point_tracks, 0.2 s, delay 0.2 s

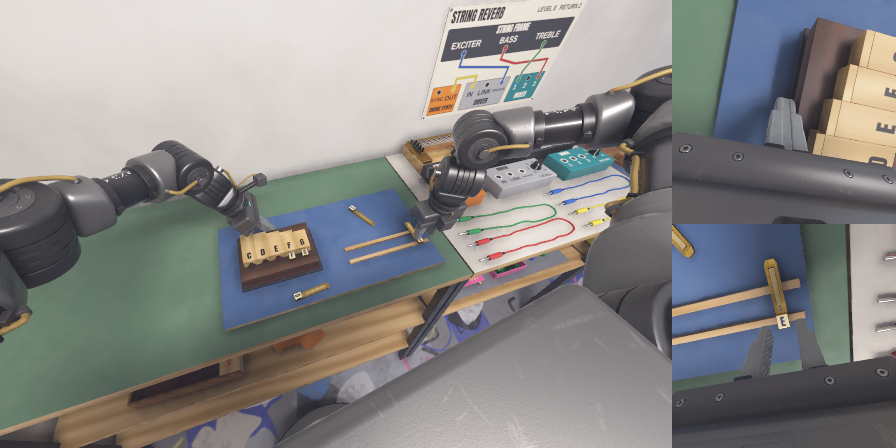R 228 22 691, -5 54 84, 95 -24 21, 28. L -177 14 723, 45 46 77, 32 72 -62, 0. Base. Camera 602, 0 -65 -76
0: (441.0, 203.2, 0.591)
1: (415.3, 233.7, 0.686)
2: (431.5, 229.0, 0.697)
10: (236.7, 205.6, 0.631)
11: (269.9, 230.8, 0.717)
12: (268.7, 225.4, 0.729)
base: (0.000, 0.000, 0.000)

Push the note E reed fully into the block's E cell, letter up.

0: (439.2, 206.0, 0.598)
1: (414.0, 235.9, 0.694)
2: (430.1, 231.3, 0.704)
10: (236.8, 205.6, 0.631)
11: (270.0, 230.9, 0.717)
12: (268.7, 225.4, 0.729)
